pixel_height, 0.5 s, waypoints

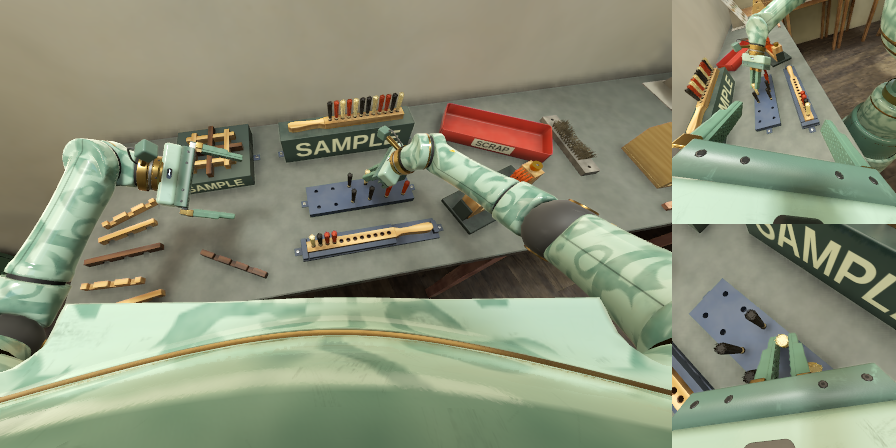R 97 612 466, -51 80 31, 47 -3 88, 14. L -212 437 303, 89 44 9, -10 38 -92, 110. Camera 678, 0 90 45, 100 0 0

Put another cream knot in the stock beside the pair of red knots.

R369165125500486500498 L231186241
